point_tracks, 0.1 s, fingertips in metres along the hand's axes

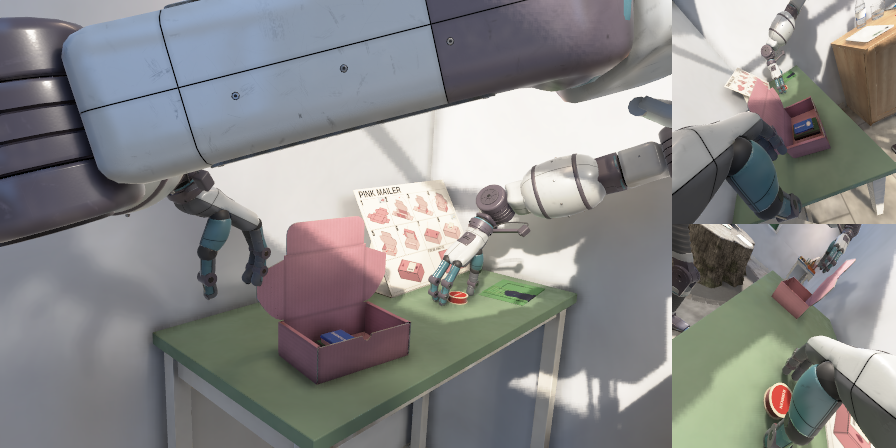R 309 177 1346, -11 94 32, -81 10 -57, 92, tips 21 2 153, 30 114 155, 6 114 155. L -170 93 866, -3 98 21, -62 15 -77, 70, tips 21 -13 153, 30 -103 155, 6 -104 155. Base. Camera 1267, 3 -98 -21
0: (463.8, 248.7, 1.309)
1: (469.7, 288.3, 1.378)
2: (440.0, 295.9, 1.314)
3 thumb: (0.021, 0.002, 0.153)
4 index: (0.030, 0.114, 0.155)
5 middle: (0.006, 0.114, 0.155)
10: (231.1, 208.0, 0.841)
11: (210.1, 286.1, 0.831)
12: (252.3, 273.4, 0.901)
13 thumb: (0.021, -0.013, 0.153)
14 index: (0.030, -0.103, 0.155)
15 middle: (0.006, -0.104, 0.155)
base: (0.000, 0.000, 0.000)

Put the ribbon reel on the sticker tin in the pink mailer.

0: (463.8, 248.6, 1.308)
1: (469.6, 288.3, 1.378)
2: (440.2, 295.8, 1.315)
3 thumb: (0.021, 0.003, 0.153)
5 middle: (0.006, 0.113, 0.155)
10: (231.1, 208.3, 0.841)
11: (210.2, 286.3, 0.831)
12: (252.3, 273.6, 0.901)
14 index: (0.030, -0.104, 0.155)
15 middle: (0.006, -0.103, 0.155)
